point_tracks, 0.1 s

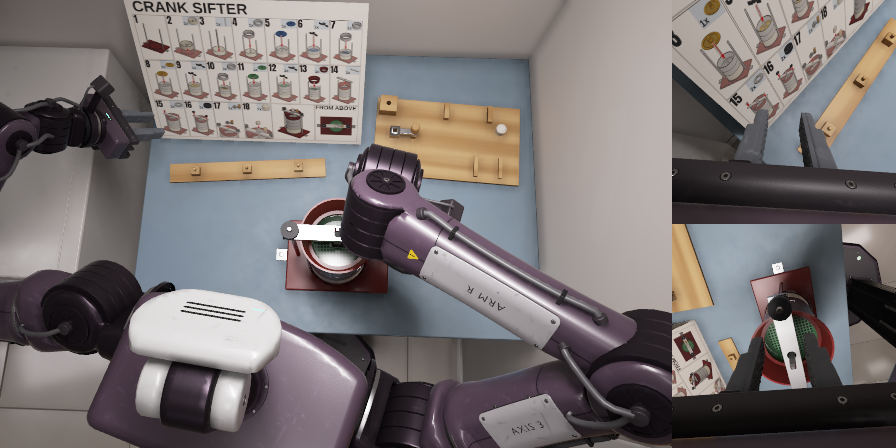R 60 -1 847, 1 25 97, -17 95 -24, 37. L -345 -185 1061, 52 -16 84, 58 79 -20, 29. Base. Camera 1109, 0 -24 -97
0: (380.9, 199.0, 0.731)
1: (378.2, 204.0, 0.854)
2: (372.2, 240.4, 0.840)
10: (94.3, 125.4, 0.961)
11: (157.2, 134.3, 1.056)
12: (143.8, 114.4, 1.066)
base: (0.000, 0.000, 0.000)

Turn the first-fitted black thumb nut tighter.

0: (376.6, 197.6, 0.726)
1: (367.1, 203.0, 0.849)
2: (374.9, 239.5, 0.835)
10: (94.3, 125.5, 0.960)
11: (157.2, 134.4, 1.056)
12: (143.8, 114.5, 1.066)
